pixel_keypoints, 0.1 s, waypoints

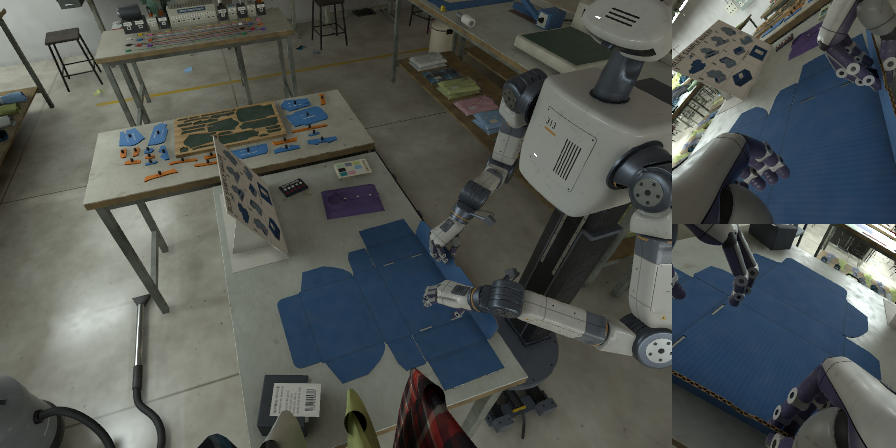R 343 113 1230, 15 82 56, -94 30 -18, 0, tips 16 35 123, 21 47 125, 3 49 124, -12 49 122, -28 49 109. L 302 229 1090, -9 64 77, 75 55 -37, 54, tips 15 -14 125, 21 -82 125, 4 -85 125, -12 -85 121, -27 -86 109. Base. Camera 1799, -4 -70 -71

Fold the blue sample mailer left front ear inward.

R607510507610553508605556508t505536481i497475486m502489494r501494497 L648604453636645465616621455t500502500i500502500m500504500r500503500l500501500 B500500500
